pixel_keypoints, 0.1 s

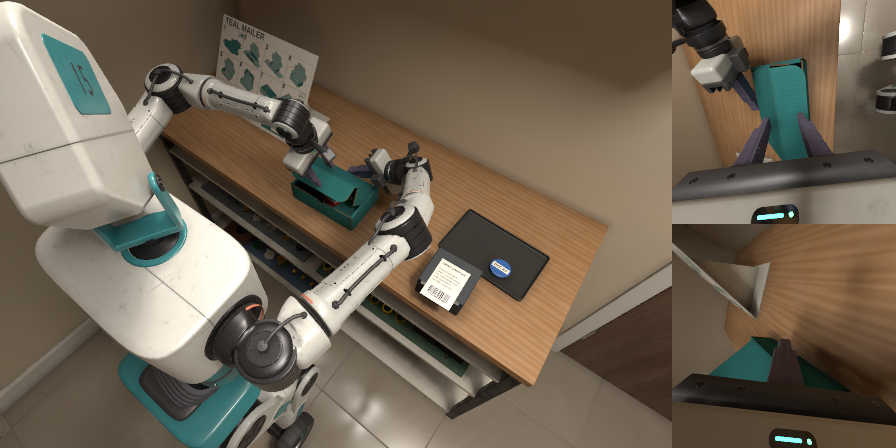R 52 -161 1133, -60 -13 79, 55 65 52, 0. L -34 -135 985, 21 29 93, -54 83 -14, 50. Base. Camera 1701, -2 -56 -83

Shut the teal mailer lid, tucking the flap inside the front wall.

R542421501513416501517424501 L474391503 B500500500
